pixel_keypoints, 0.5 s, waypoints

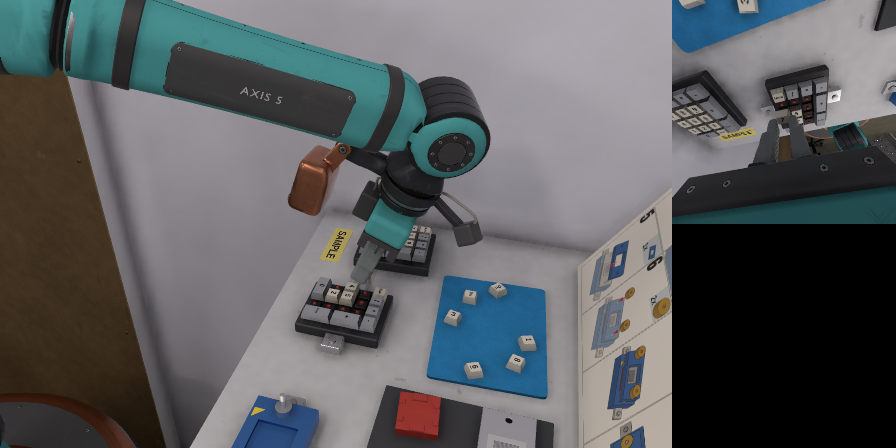R 36 55 800, -34 70 63, -31 55 -78, 15. Camera 566, -1 -82 -57

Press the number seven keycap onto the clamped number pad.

R563475511529564507523585511
